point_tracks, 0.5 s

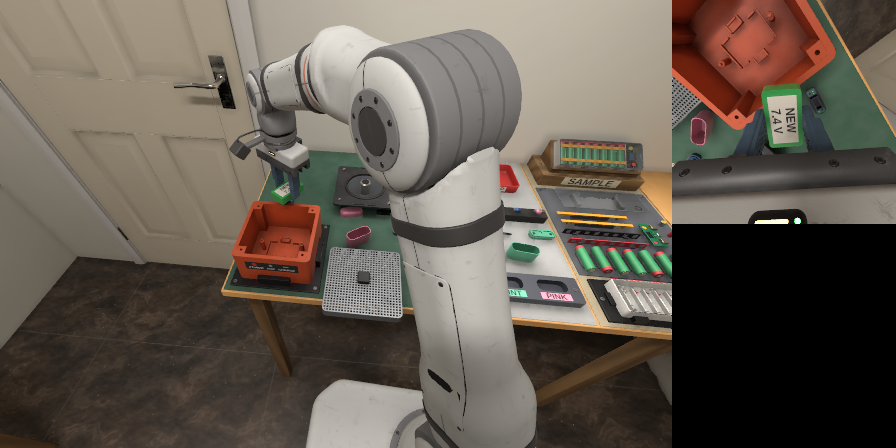R -109 -80 682, 0 67 74, -76 -48 43, 37. Base. Head 8 48. Camera 579, 0 -67 -74
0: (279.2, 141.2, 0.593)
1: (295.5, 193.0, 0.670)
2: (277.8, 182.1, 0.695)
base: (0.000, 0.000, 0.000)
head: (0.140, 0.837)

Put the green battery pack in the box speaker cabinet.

0: (270.3, 158.7, 0.556)
1: (280.6, 213.6, 0.629)
2: (278.3, 197.2, 0.662)
base: (0.000, 0.000, -0.001)
